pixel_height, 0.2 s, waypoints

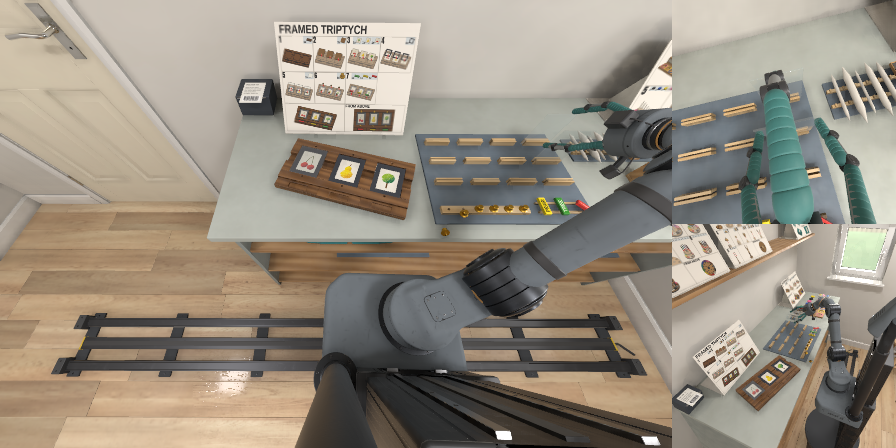R 680 458 537, 0 65 76, 86 -38 32, 105. Base. Camera 564, 0 89 47, 100 0 0

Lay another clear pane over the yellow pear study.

R573128125500501501497 B500500500
